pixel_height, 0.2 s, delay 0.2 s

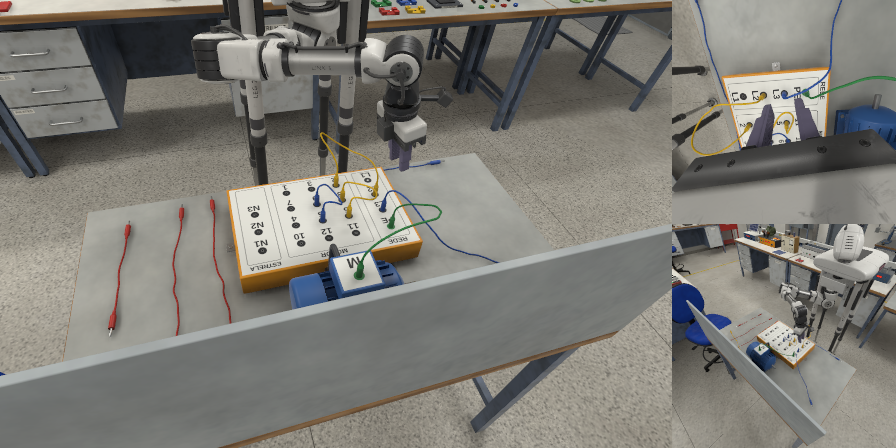R 161 529 668, 14 99 6, 42 0 -91, 30. Base. Camera 746, 4 74 67, 100 -5 0

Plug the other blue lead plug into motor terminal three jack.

R404159220498493503500 B500500500
